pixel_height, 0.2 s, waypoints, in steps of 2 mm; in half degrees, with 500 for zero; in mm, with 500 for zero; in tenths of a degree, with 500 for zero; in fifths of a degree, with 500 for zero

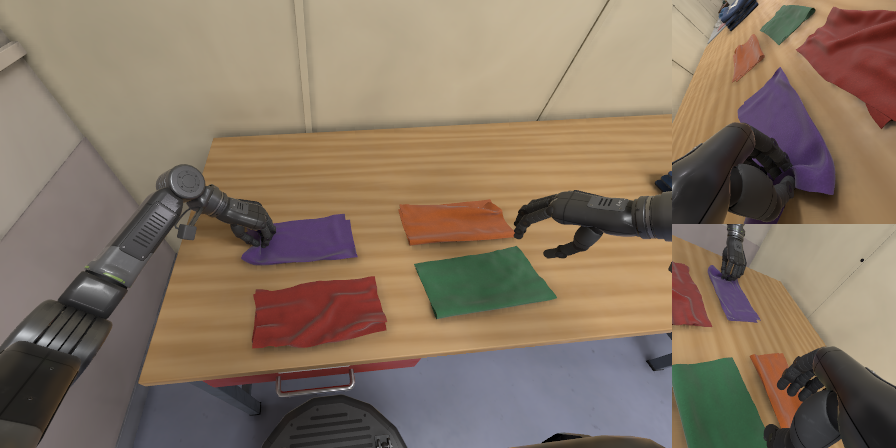R 361 417 303, -13 98 13, -71 -18 68, 41, tips 14 19 124, 21 75 125, 4 75 126, -13 76 122, -28 78 109. L -193 575 414, 2 100 1, -99 2 -14, 0, tips 17 -45 120, 21 -60 124, 4 -61 124, -12 -58 122, -28 -61 110. Base. Head -6 49. Camera 1389, 0 77 64, 100 0 0

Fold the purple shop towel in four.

R535241486500500500499t500500500i500499500m500500500r500499500l500499500 L255244404499500501499t501491497i499510497m501505499r500502500l500502500 B499500500
